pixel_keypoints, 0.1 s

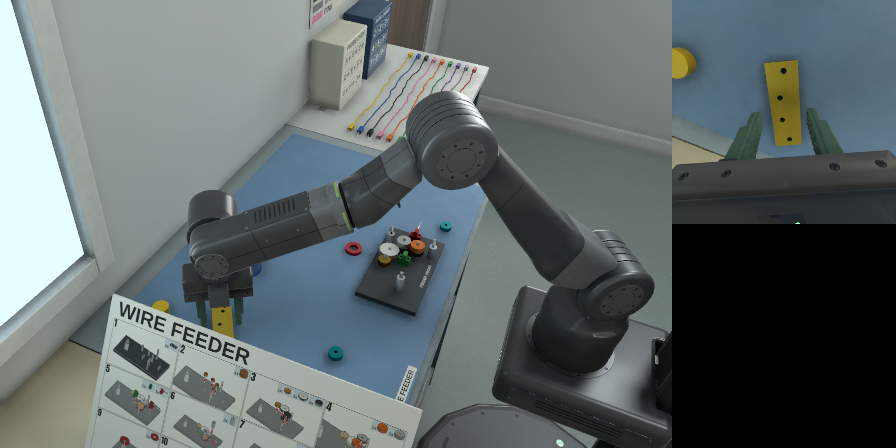R -202 166 1012, -7 76 64, 98 -7 20, 48. Base. Camera 1688, 7 -76 -64

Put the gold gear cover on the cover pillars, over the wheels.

R382578512 B500500500
